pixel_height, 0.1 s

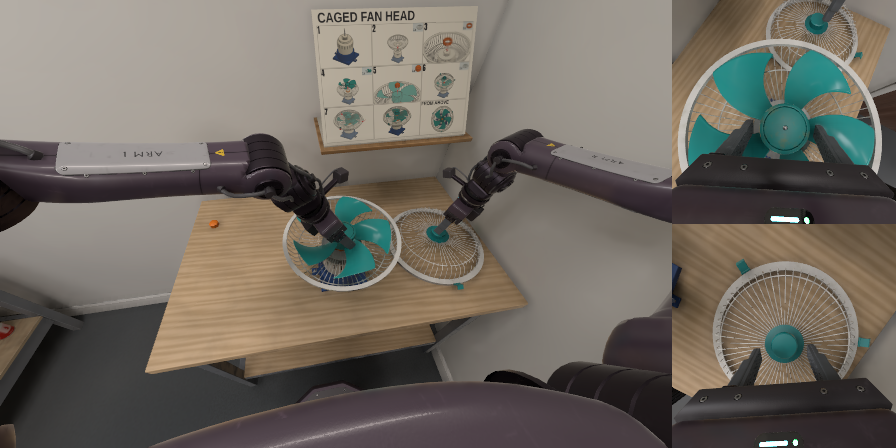R 339 526 458, -14 98 14, 72 0 70, 65. L 9 443 359, 42 88 25, 52 -1 -86, 86. Base. Head -10 49. Camera 632, 0 76 66, 100 0 0

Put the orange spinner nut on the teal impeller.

R444223106 L335227202499498501500
